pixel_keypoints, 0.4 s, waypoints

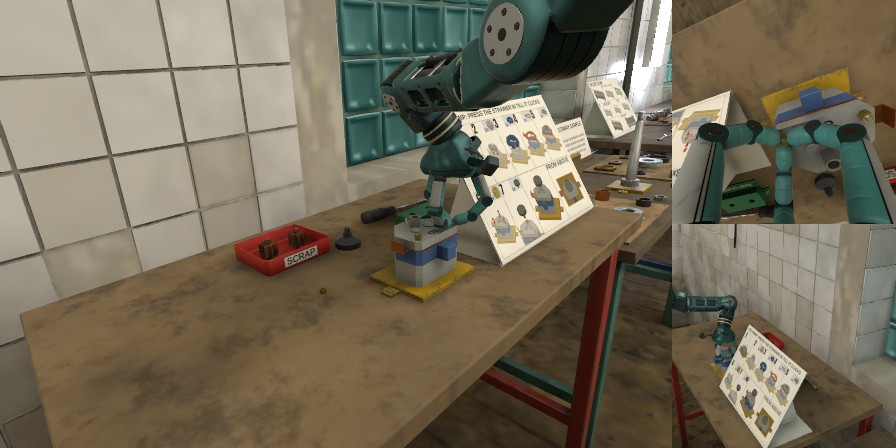R 197 2 709, 7 94 34, -99 2 16, 10, tips 0 -14 136, 11 7 136, -11 7 136. Base. Camera 346, -8 -94 -34

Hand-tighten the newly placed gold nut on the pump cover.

R613398500617497512607503488t500500499i499500499m500500499 B500500500
